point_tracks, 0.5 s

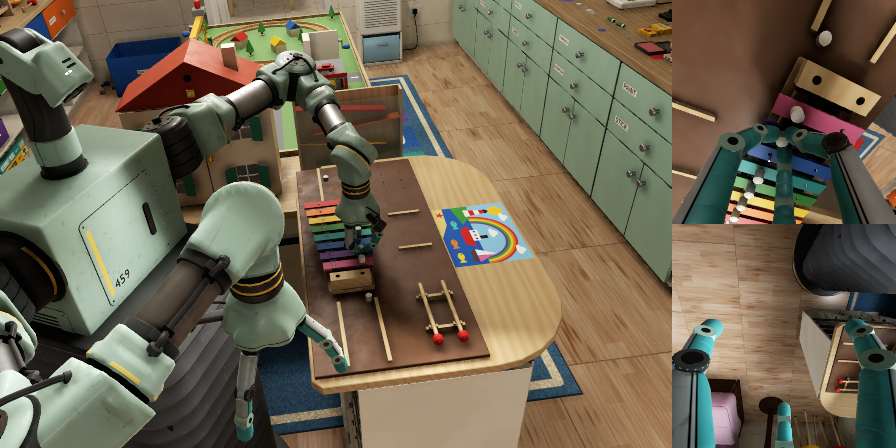R -75 188 712, 7 80 59, 35 -57 74, 142, tips 0 -82 147, 71 41 147, -71 41 147. L 54 53 1282, 8 80 59, -51 54 -67, 7, tips 0 9 145, 10 -7 145, -11 -6 145. Base. Camera 863, -7 -81 -59
0: (260.5, 304.1, 0.642)
1: (244.3, 427.8, 0.653)
2: (300.7, 327.4, 0.772)
3: (0.000, -0.082, 0.147)
4: (0.071, 0.041, 0.147)
5: (-0.071, 0.041, 0.147)
10: (356.1, 202.7, 1.212)
11: (356.2, 250.1, 1.273)
12: (361.8, 243.4, 1.291)
13: (0.000, 0.009, 0.145)
14: (0.010, -0.007, 0.145)
15: (-0.011, -0.006, 0.145)
base: (0.000, 0.000, 0.000)

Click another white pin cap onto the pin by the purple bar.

0: (261.7, 303.9, 0.642)
1: (245.4, 427.6, 0.653)
2: (301.7, 327.3, 0.773)
10: (356.4, 200.6, 1.210)
11: (355.5, 249.0, 1.269)
12: (362.5, 240.7, 1.292)
13: (0.000, 0.013, 0.145)
14: (0.013, -0.010, 0.145)
15: (-0.014, -0.007, 0.146)
